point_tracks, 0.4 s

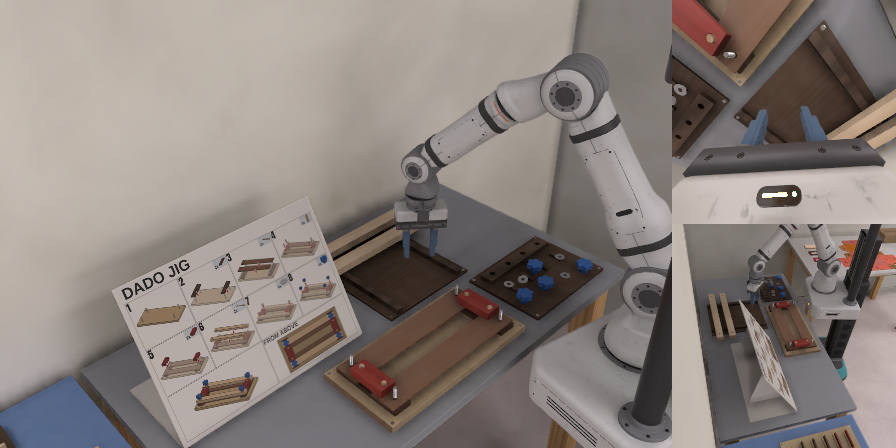R 189 60 1665, 4 84 55, -100 5 -1, 47. Base. Camera 1922, -4 -84 -55
0: (419.8, 204.5, 1.599)
1: (433.2, 248.7, 1.665)
2: (403.6, 250.3, 1.664)
base: (0.000, 0.000, 0.000)

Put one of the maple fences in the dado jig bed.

0: (393.7, 192.1, 1.648)
1: (407.4, 238.0, 1.706)
2: (379.1, 234.7, 1.721)
